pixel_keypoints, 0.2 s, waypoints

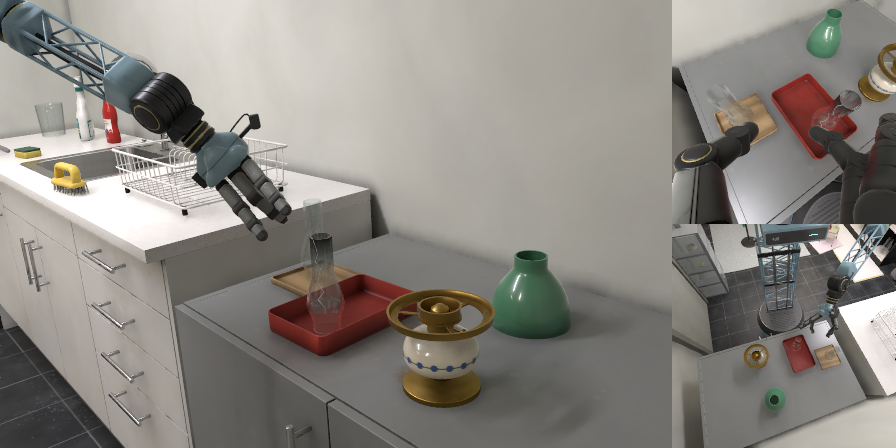R -111 -32 1225, 71 65 26, 9 28 -95, 68, tips 0 -47 176, 30 122 160, 0 45 178, -30 119 162. Camera 529, -6 -95 -29

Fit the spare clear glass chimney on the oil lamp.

R393397541440449541441466540t500499500i500503498m500501500r500503497
